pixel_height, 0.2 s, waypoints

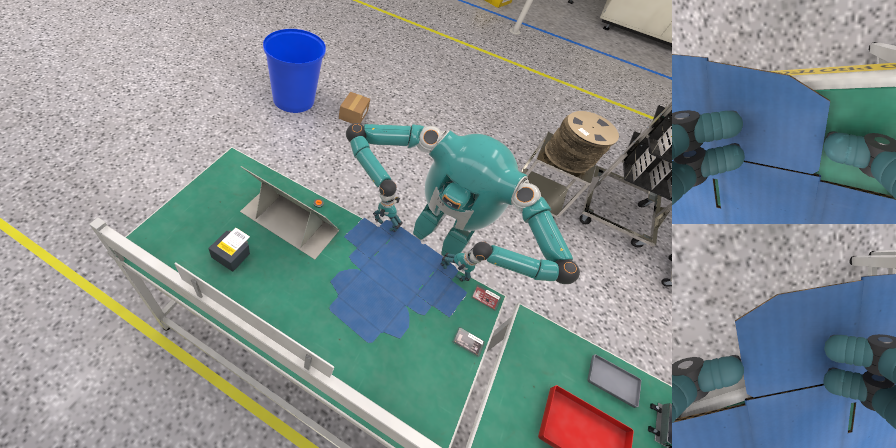R 387 1460 1053, 17 97 -14, 74 -22 -63, 47, tips 0 -33 130, 12 31 130, -12 32 130. L 654 1457 829, -17 98 14, 74 22 -63, 48, tips 0 33 129, 12 -32 130, -12 -32 131. Base. Camera 1464, 8 81 58, 99 -10 0

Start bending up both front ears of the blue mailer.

R387226005500500500501t500500500i500500500m500500500 L449269008500500500501t500501501i500500500m500500500 B499500500
